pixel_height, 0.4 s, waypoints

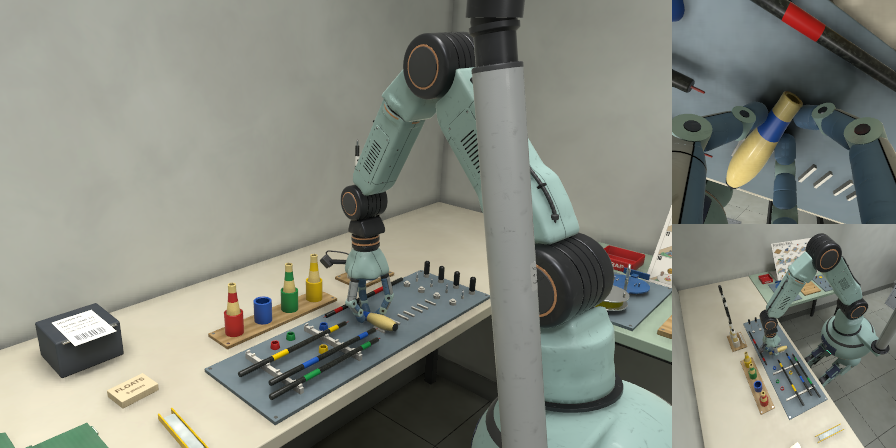R 76 586 1100, 6 100 -6, 71 0 71, 22, tips 0 -23 147, 15 9 147, -14 9 147. Base. Camera 603, 0 33 94, 100 -1 0

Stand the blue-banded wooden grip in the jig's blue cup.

R368312015500500500481t500502499i499499500m508494500 B500500500
